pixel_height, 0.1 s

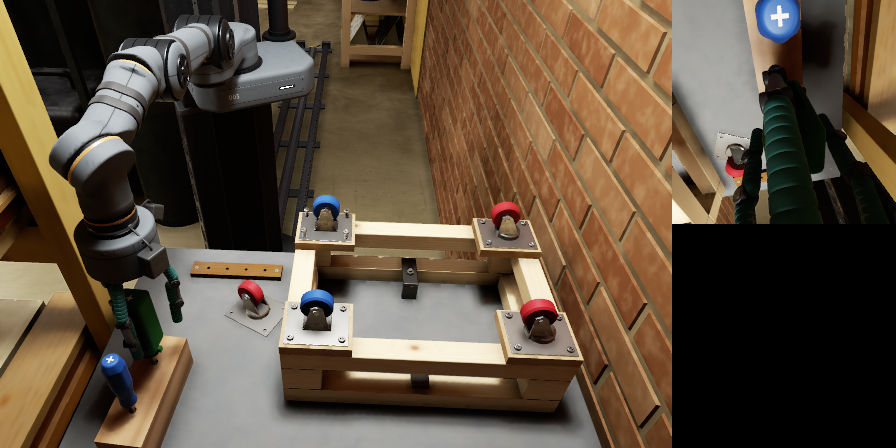R -286 628 487, -1 100 -6, -86 -4 -52, 80. Base. Camera 775, 1 65 76, 100 -1 0

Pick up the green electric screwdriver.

R145326147500500500460 B500500500
